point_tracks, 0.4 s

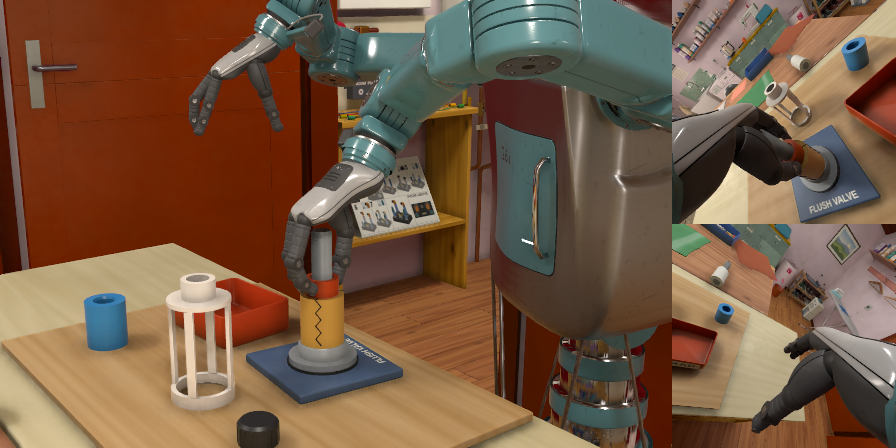R -147 -149 1314, 1 97 25, -98 6 -21, 96, tips 15 -12 123, 21 106 124, 4 106 125. L -17 63 1022, 1 97 25, 75 -17 64, 31, tips 15 -24 124, 22 -70 125, 4 -71 124. Base. Camera 447, -1 -97 -25
0: (234.5, 43.4, 1.284)
1: (275.4, 123.1, 1.326)
2: (198.6, 126.0, 1.302)
3: (0.015, -0.012, 0.123)
4: (0.021, 0.106, 0.124)
5: (0.004, 0.106, 0.125)
10: (319.5, 176.5, 0.992)
11: (336.9, 272.5, 1.038)
12: (303.6, 281.6, 1.006)
13: (0.015, -0.024, 0.124)
14: (0.022, -0.070, 0.125)
15: (0.004, -0.071, 0.124)
base: (0.000, 0.000, 0.000)

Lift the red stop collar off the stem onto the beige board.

0: (234.5, 43.4, 1.284)
1: (275.4, 123.1, 1.326)
2: (198.5, 126.0, 1.302)
10: (319.1, 146.1, 0.984)
11: (331.8, 245.5, 1.025)
12: (308.2, 251.3, 1.002)
13: (0.018, -0.050, 0.116)
14: (0.021, -0.052, 0.120)
15: (0.005, -0.062, 0.122)
